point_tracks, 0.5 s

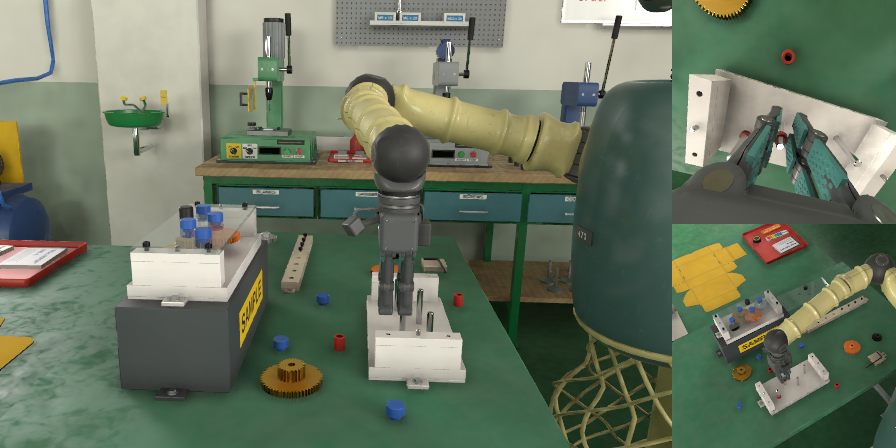R 93 120 929, -1 97 25, 3 -25 97, 17. Base. Camera 1271, 2 -97 -25
0: (396.7, 225.5, 0.899)
1: (394.8, 303.8, 0.911)
2: (393.3, 295.0, 0.947)
base: (0.000, 0.000, 0.000)

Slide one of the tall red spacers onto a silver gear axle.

0: (395.7, 248.6, 0.909)
1: (393.4, 324.8, 0.924)
2: (392.3, 317.3, 0.952)
